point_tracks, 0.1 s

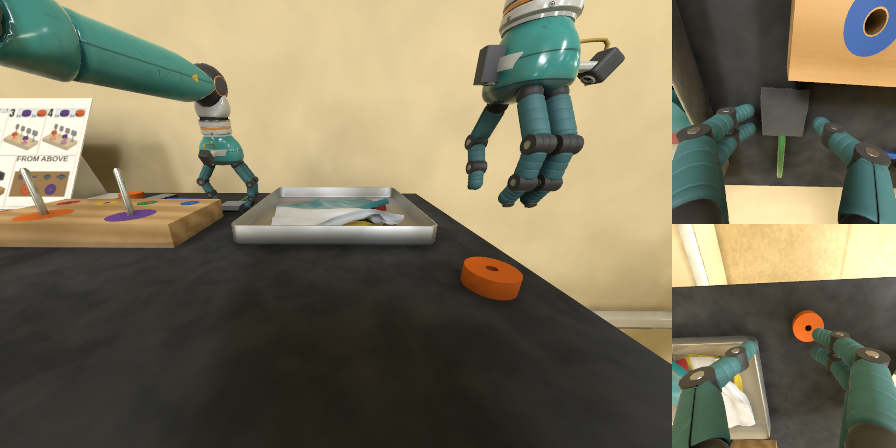R 188 -47 264, -1 94 35, 0 35 -94, 61, tips 0 -39 146, 12 39 147, -12 39 147. L -252 -59 543, -2 87 49, -100 -2 -1, 65, tips 0 41 146, 12 -41 147, -12 -40 147. Base. Head 0 20. Camera 157, 0 -94 -34
0: (525.8, 61.8, 0.222)
1: (474.6, 177.3, 0.302)
2: (520.9, 190.1, 0.227)
3: (0.000, -0.039, 0.146)
4: (0.012, 0.039, 0.147)
5: (-0.012, 0.039, 0.147)
10: (219.7, 147.1, 0.485)
11: (213.7, 198.2, 0.543)
12: (248.7, 198.8, 0.543)
13: (0.000, 0.041, 0.146)
14: (0.012, -0.041, 0.147)
15: (-0.012, -0.040, 0.147)
base: (0.000, 0.000, 0.000)
head: (0.001, 0.350)

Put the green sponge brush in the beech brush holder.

10: (219.9, 148.4, 0.485)
11: (213.9, 199.3, 0.544)
12: (248.7, 199.9, 0.544)
13: (0.000, 0.042, 0.146)
